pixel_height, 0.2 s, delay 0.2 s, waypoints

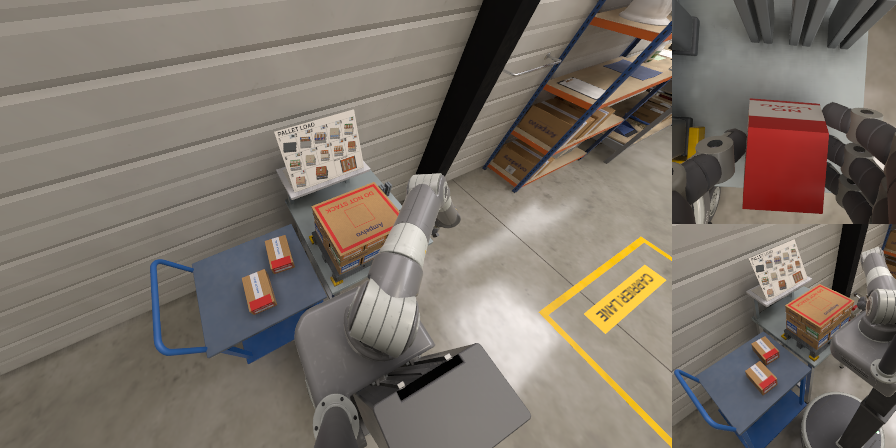R 443 1049 666, -16 94 31, 88 0 48, 61, tips 0 -44 176, 30 40 178, 0 41 178, -30 42 178. Base. Camera 1130, 0 82 57, 100 0 0

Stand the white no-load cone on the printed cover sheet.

R415230086500500500485t500506499i500498500m500497500r500496500 B500500499
